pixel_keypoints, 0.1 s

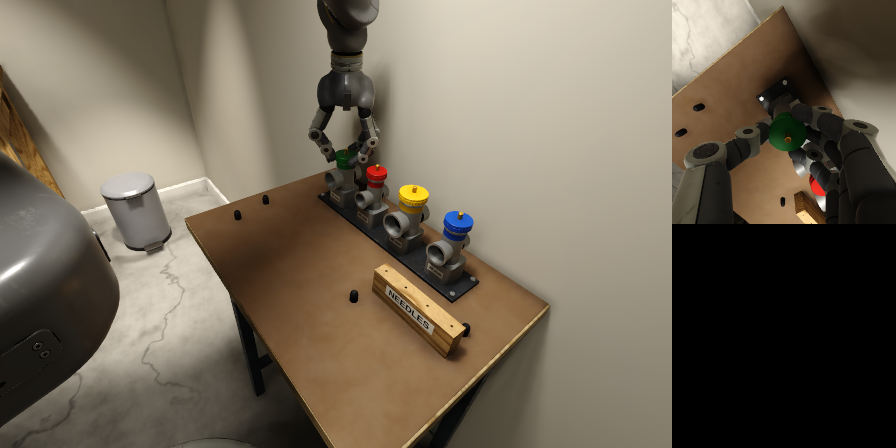R 18 -157 738, -1 76 64, 100 0 1, 42, tips 0 -29 175, 30 17 175, 0 36 179, -30 18 175. Camera 458, 3 -79 -61

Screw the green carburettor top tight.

R508310503498389513517395489t500526490i500496499m500472493r500497498
